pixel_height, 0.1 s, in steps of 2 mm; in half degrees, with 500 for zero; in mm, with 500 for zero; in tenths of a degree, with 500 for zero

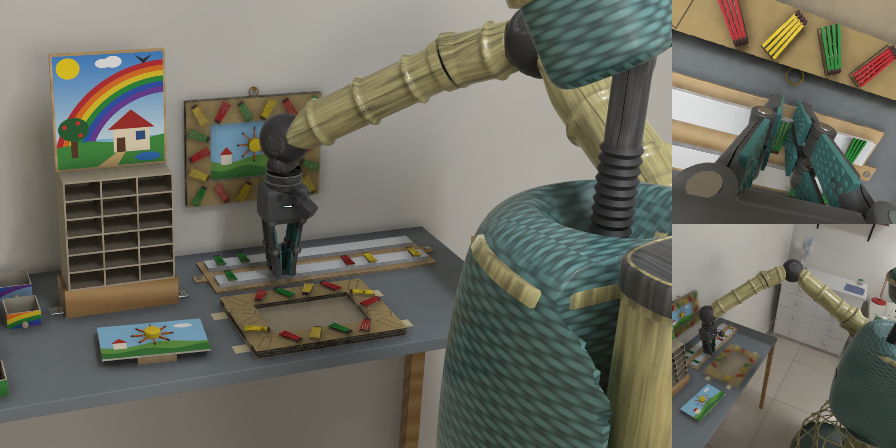R -66 821 1820, -1 100 -1, -93 -1 -38, 14. Base. Camera 1641, 1 38 93, 100 -4 0

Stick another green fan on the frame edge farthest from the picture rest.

R285253420500494500494 B500500500
